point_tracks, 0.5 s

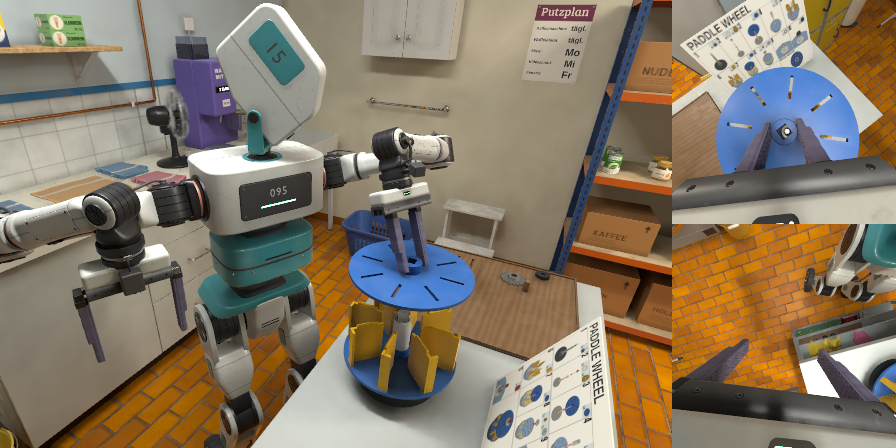R -350 205 717, -3 90 44, 80 -24 54, 128. L 166 85 850, 21 98 8, -84 22 -49, 45. Base. Camera 768, 3 -90 -44
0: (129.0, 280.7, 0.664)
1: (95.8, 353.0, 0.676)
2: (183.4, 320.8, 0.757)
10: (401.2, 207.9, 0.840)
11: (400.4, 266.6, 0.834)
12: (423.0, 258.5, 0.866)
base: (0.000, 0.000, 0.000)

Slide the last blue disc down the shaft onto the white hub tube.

0: (128.9, 280.6, 0.664)
1: (95.8, 352.8, 0.677)
2: (183.3, 320.6, 0.757)
10: (399.2, 214.3, 0.846)
11: (400.0, 272.0, 0.841)
12: (419.1, 265.0, 0.869)
